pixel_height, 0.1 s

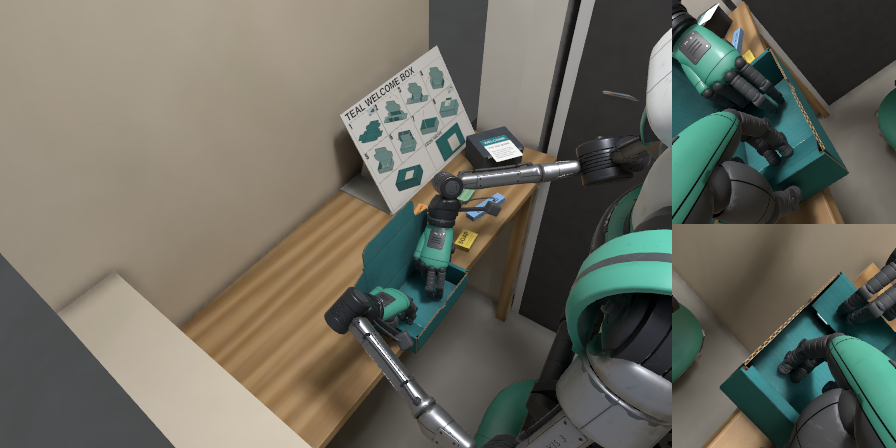R 131 890 691, 5 100 6, -42 8 -90, 71, tips 15 4 124, 24 90 125, 6 90 125, -10 40 66, -22 39 60. L 18 861 545, 3 100 3, -64 4 -77, 28, tips 15 -37 124, 24 -80 125, 6 -81 126, -10 -40 66, -21 -39 60. Base. Camera 910, -9 70 71, 99 13 0

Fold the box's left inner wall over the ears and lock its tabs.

R442279010503500497501i500499501m501502502r500500500l500500500 L396329047499500500484t500496499i499503500m500503499r500500499l500500499
